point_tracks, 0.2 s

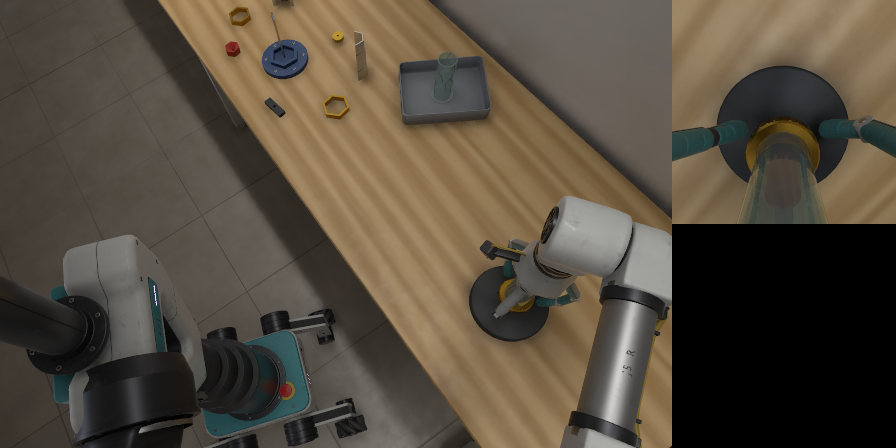R 315 123 797, 11 38 92, 75 -64 17, 67, tips 0 -40 199, 35 19 199, -34 20 199. Base. Camera 881, -11 -38 -92
0: (536.2, 274.6, 0.687)
1: (498.7, 310.4, 0.789)
2: (532.7, 277.2, 0.805)
3: (0.000, -0.040, 0.199)
4: (0.035, 0.019, 0.199)
5: (-0.034, 0.020, 0.199)
base: (0.000, 0.000, 0.000)

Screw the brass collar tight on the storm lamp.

0: (536.2, 274.6, 0.687)
1: (498.8, 310.4, 0.789)
2: (532.4, 277.0, 0.805)
4: (0.034, 0.019, 0.199)
